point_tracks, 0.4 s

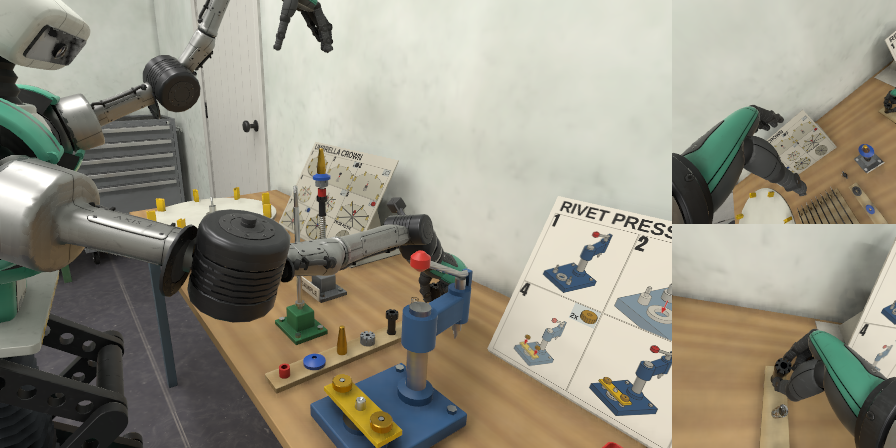R 199 142 862, -8 77 63, 97 -8 22, 8, tips 15 30 124, 15 63 126, 6 43 75, -10 40 66, -22 39 59. L -70 -385 937, 1 95 32, -90 15 -42, 96, tips 15 12 123, 21 -106 124, 4 -106 125, -13 -107 122, -28 -104 102. Base. Camera 468, -1 -95 -32
0: (450.4, 250.5, 0.786)
1: (428.6, 295.5, 0.859)
2: (441.7, 293.9, 0.865)
3: (0.015, 0.030, 0.124)
4: (0.015, 0.063, 0.126)
5: (0.006, 0.043, 0.075)
6: (-0.010, 0.040, 0.066)
7: (-0.022, 0.039, 0.059)
10: (300.9, -18.4, 0.899)
11: (277.1, 43.6, 0.913)
12: (327.1, 44.8, 0.961)
13: (0.015, 0.012, 0.123)
14: (0.021, -0.106, 0.124)
15: (0.004, -0.106, 0.125)
16: (-0.013, -0.107, 0.122)
17: (-0.028, -0.104, 0.102)
base: (0.000, 0.000, 0.000)

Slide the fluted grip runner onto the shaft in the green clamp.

0: (450.3, 250.6, 0.786)
1: (430.5, 295.3, 0.860)
2: (439.8, 294.2, 0.864)
3: (0.016, 0.038, 0.122)
4: (0.017, 0.056, 0.124)
5: (0.006, 0.044, 0.070)
6: (-0.010, 0.040, 0.063)
7: (-0.020, 0.039, 0.056)
10: (300.8, -18.5, 0.899)
11: (277.1, 43.5, 0.913)
12: (327.0, 44.8, 0.961)
